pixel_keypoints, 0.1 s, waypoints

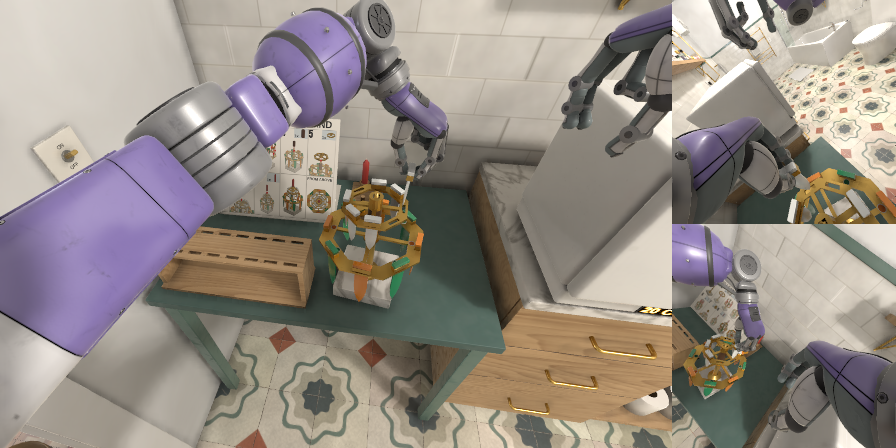R 279 -101 323, 0 71 71, -10 -71 70, 41, tips 15 19 124, 23 75 125, 7 75 126, -10 40 66. L 133 -96 527, 0 71 71, -96 -19 19, 7, tips 16 -34 124, 24 -56 126, 7 -56 125, -10 -43 56. Base. Camera 1400, 0 -70 -71

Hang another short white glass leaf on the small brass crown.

R852148495782381496739335504t500499500i500500500m500500500r500500500 L589316510569417505581418509t501486495i498508497m499506497r500501500 B501500500
